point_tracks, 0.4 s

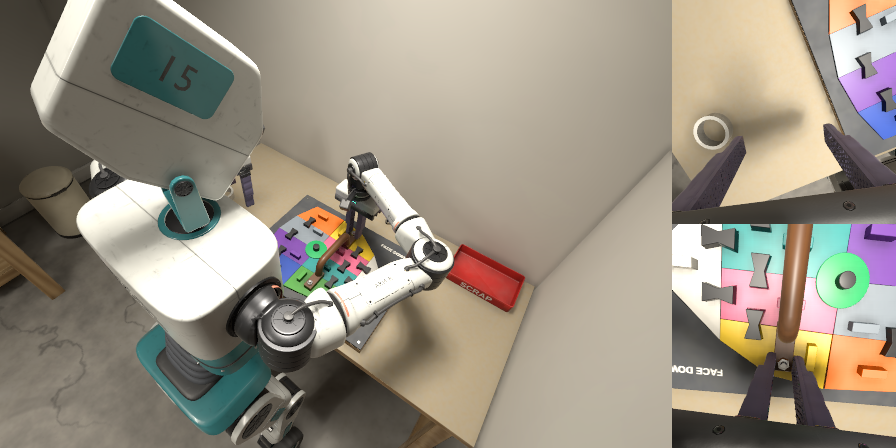R 55 23 1062, -5 64 77, -78 -50 37, 21. L -285 -98 1039, -5 65 76, 62 62 -48, 100. Base. Camera 882, 5 -64 -76
0: (356.9, 203.8, 0.971)
1: (358.4, 234.1, 1.055)
2: (347.6, 227.2, 1.070)
10: (232.4, 158.4, 0.948)
11: (249.5, 202.0, 1.010)
12: (229.7, 178.9, 1.068)
base: (0.000, 0.000, 0.000)

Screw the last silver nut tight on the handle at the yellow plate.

0: (356.9, 203.8, 0.971)
1: (356.1, 231.7, 1.061)
2: (349.8, 229.6, 1.064)
